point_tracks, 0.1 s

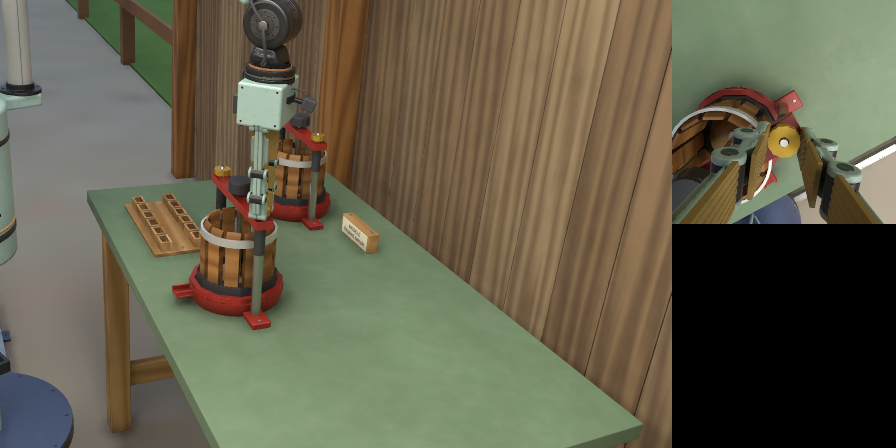R -141 -40 1480, -10 91 40, -20 38 -90, 32. Base. Camera 832, 9 -91 -40
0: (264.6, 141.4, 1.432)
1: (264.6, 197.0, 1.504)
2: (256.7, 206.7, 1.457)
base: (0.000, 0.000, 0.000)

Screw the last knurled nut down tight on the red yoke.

0: (264.5, 141.5, 1.431)
1: (264.4, 200.4, 1.487)
2: (257.8, 203.4, 1.471)
